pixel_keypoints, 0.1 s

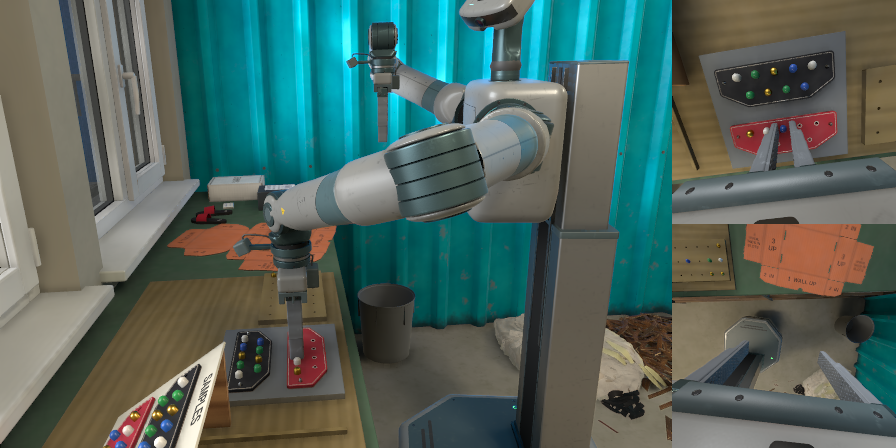R 132 -252 1488, 3 96 30, 10 -30 95, 128. L -71 225 962, 3 96 29, -7 -29 95, 20. Base. Camera 537, -3 -96 -29

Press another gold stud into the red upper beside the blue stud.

R546299500 L457573500460656503460675498 B500500500
